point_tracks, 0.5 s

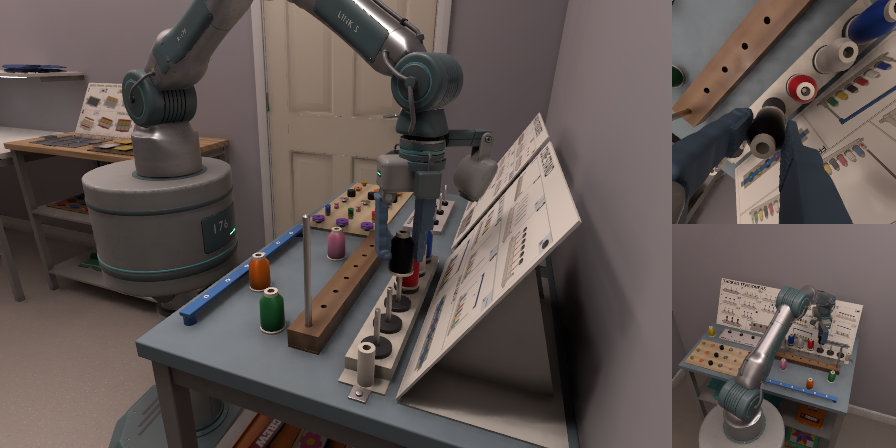R 120 42 644, -1 93 36, 99 -4 12, 37. Base. Camera 395, 1 -93 -37
0: (418.7, 174.6, 0.601)
1: (394.5, 251.1, 0.641)
2: (430.4, 249.2, 0.648)
base: (0.000, 0.000, 0.000)

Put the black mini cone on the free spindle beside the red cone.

0: (416.7, 204.3, 0.618)
1: (397.1, 276.7, 0.658)
2: (424.6, 275.1, 0.664)
